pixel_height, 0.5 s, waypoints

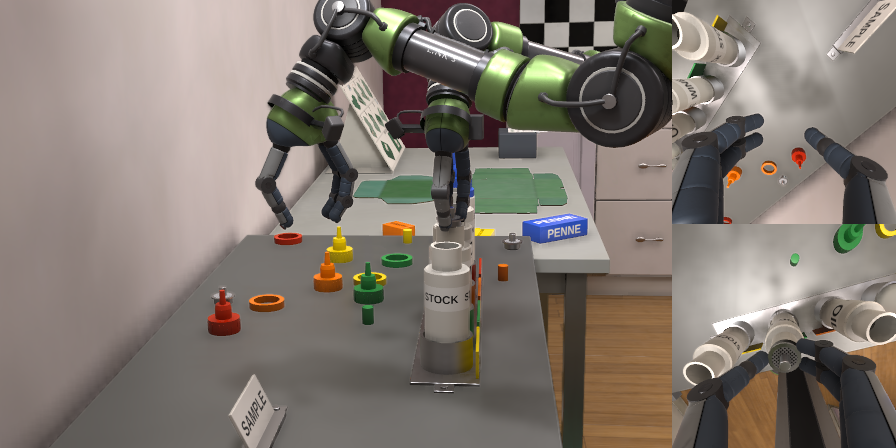R 140 308 1310, 1 100 2, 31 -2 95, 30, tips 0 -25 145, 12 22 146, -12 23 146. L -43 280 1226, 3 100 2, -90 3 -43, 44, tips 0 31 145, 12 -30 146, -12 -30 146. Base. Camera 483, -1 23 97, 100 3 0

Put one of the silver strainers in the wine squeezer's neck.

R448219167501500500504t500498500i500502500m500502500 L308211203500500500499t500500501i500500500m500500500 B499499500
